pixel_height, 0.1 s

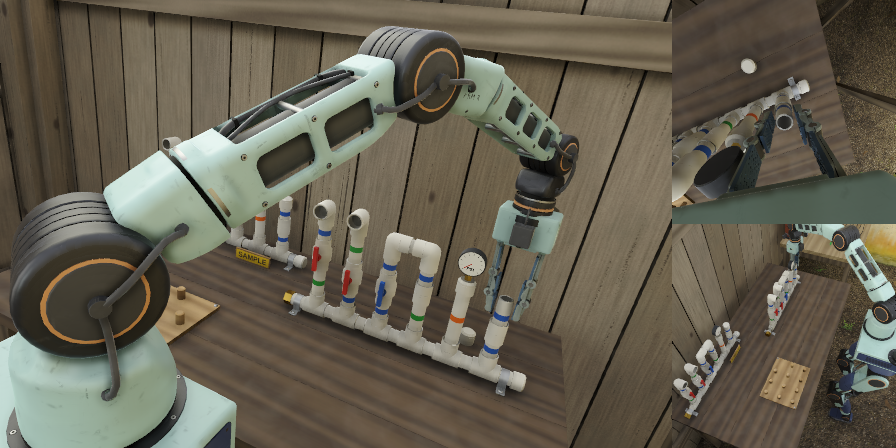R 360 391 678, 1 100 -3, 84 -2 -54, 36. Base. Camera 564, 5 37 93, 99 -12 0

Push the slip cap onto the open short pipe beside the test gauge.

R506296185
